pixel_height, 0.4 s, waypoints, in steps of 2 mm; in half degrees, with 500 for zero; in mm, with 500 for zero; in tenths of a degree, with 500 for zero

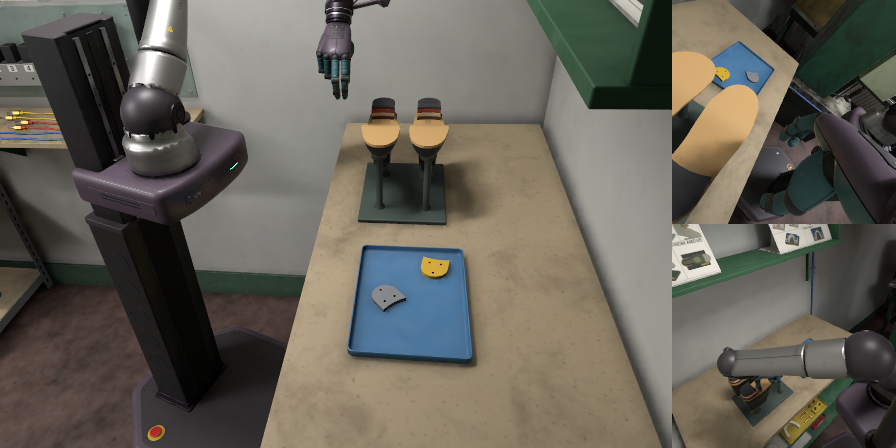R -10 477 1177, 0 100 -1, -17 -1 -99, 71, tips 15 4 125, 24 89 126, 7 90 126, -10 40 66, -21 39 59. Base. Camera 1576, -4 60 80, 100 6 0

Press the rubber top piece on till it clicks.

done
